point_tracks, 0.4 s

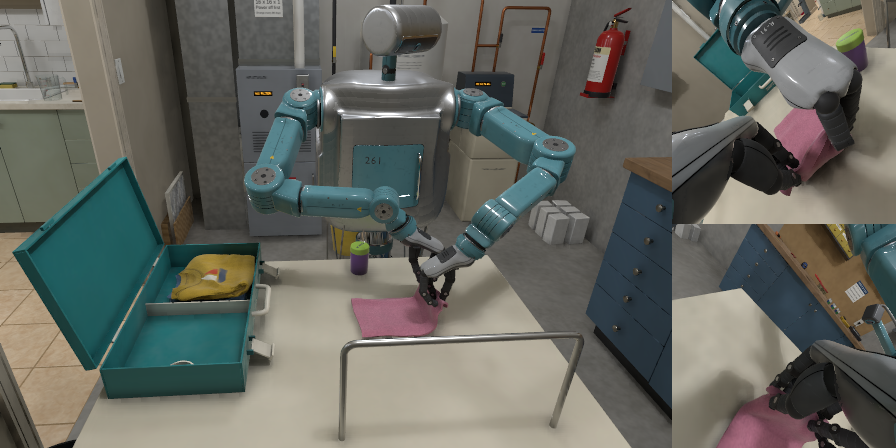R 219 129 1092, 3 93 36, 100 -4 1, 1, tips 14 34 125, 24 49 125, 3 51 126. L 225 169 1013, 3 89 45, 99 -8 9, 2, tips 16 -32 126, 25 -47 125, 5 -50 125. Base. Camera 1477, 1 -89 -45
0: (426.8, 230.2, 1.048)
1: (420.2, 275.8, 1.092)
2: (429.0, 275.5, 1.092)
3: (0.014, 0.034, 0.125)
4: (0.024, 0.049, 0.125)
5: (0.003, 0.051, 0.126)
10: (438.3, 251.5, 0.959)
11: (438.9, 296.9, 1.014)
12: (429.5, 297.8, 1.012)
13: (0.016, -0.032, 0.126)
14: (0.025, -0.047, 0.125)
15: (0.005, -0.050, 0.125)
base: (0.000, 0.000, 0.000)

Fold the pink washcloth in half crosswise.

0: (424.5, 229.6, 1.048)
1: (418.9, 275.3, 1.091)
2: (427.1, 274.9, 1.091)
3: (0.018, 0.057, 0.117)
4: (0.019, 0.035, 0.119)
5: (0.005, 0.043, 0.122)
10: (435.8, 251.3, 0.958)
11: (436.5, 296.7, 1.013)
12: (427.9, 297.5, 1.012)
13: (0.017, -0.059, 0.116)
14: (0.019, -0.036, 0.119)
15: (0.004, -0.043, 0.122)
